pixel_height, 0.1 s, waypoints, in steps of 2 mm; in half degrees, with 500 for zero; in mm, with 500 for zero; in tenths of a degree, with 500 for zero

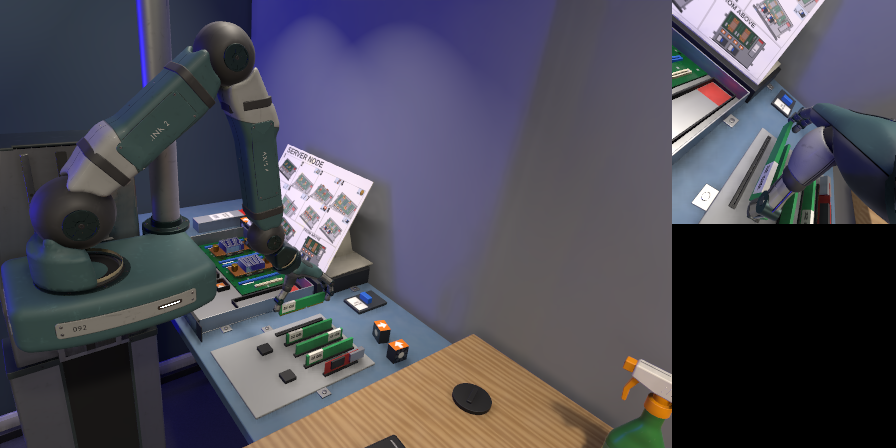R -23 615 922, -1 100 2, 83 0 56, 96, tips 16 -22 117, 21 117 117, 4 109 121. Base. Camera 1548, 4 40 92, 100 -9 0

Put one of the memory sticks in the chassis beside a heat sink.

R302301467500500500500t500509503i499483506m500500500 B487500500
